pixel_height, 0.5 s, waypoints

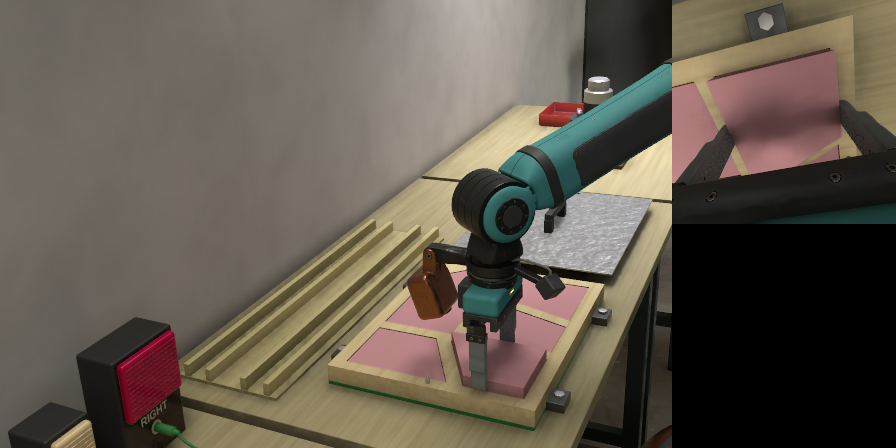R 178 604 1026, 1 100 0, -48 0 -88, 107. Base. Camera 646, -2 36 93, 100 6 0

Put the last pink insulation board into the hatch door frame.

R493359041500500500501
